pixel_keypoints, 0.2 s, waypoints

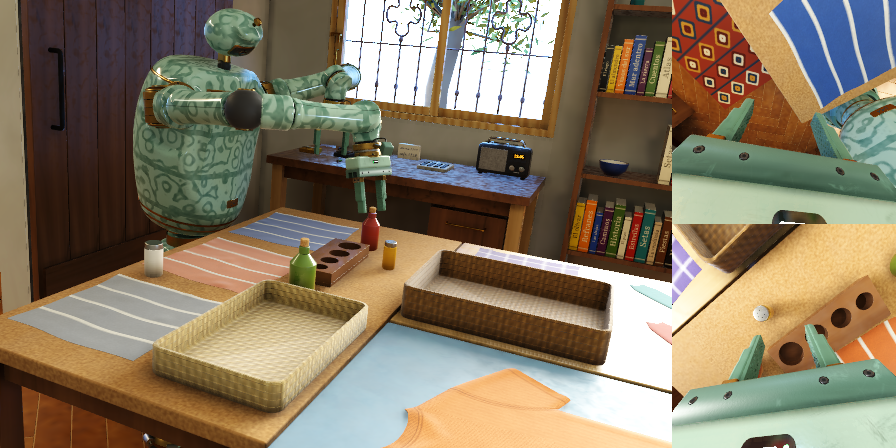R 86 -41 1520, 9 99 5, -73 10 -67, 56. L -17 -223 1925, -9 96 27, -93 1 -36, 78. Base. Camera 505, 8 -96 -26

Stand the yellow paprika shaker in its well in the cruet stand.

R544416509559488503539492509 L497336506479394510507396501 B500500500
